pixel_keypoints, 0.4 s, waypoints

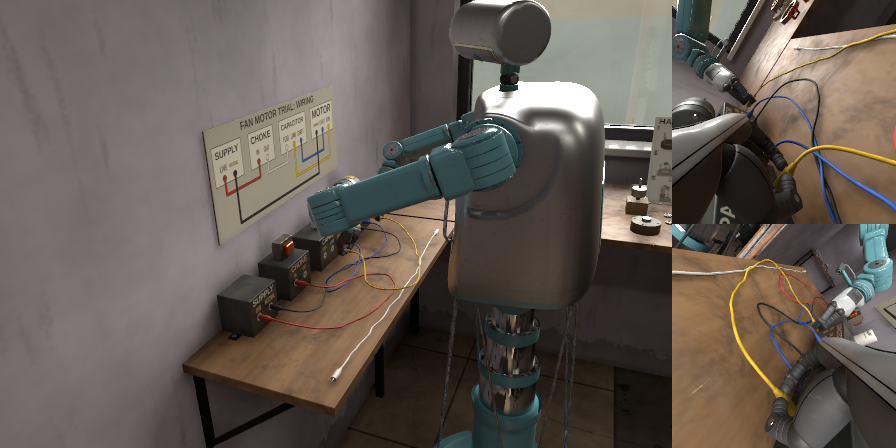R 137 -13 1746, -16 90 41, -36 34 -87, 1, tips 18 35 106, 19 56 108, 6 46 62. L 29 81 1536, -11 86 51, -49 40 -78, 1, tips 17 -35 107, 18 -57 108, 6 -45 63. Base. Camera 699, -5 -92 -38

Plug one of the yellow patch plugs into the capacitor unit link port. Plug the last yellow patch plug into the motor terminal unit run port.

R544440505539491501538493506t501505498i501495497m500500500 L512488499503542503506539499t501493497i501507496m500500501
